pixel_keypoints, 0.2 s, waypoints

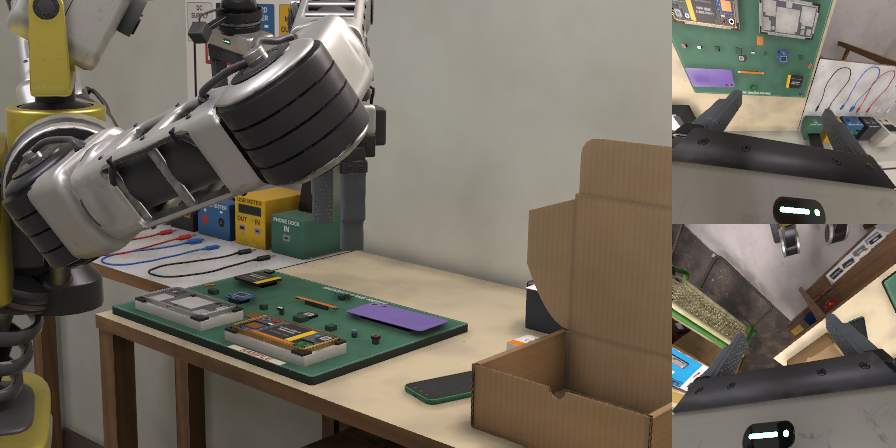R 1 0 1088, 0 98 22, -23 -21 95, 110. L -141 -177 1705, 1 92 39, -62 -30 72, 110. Base. Camera 521, 0 -98 -21

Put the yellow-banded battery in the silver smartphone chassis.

R500314500516520500485478500 L386222514363323511415350516 B500500500
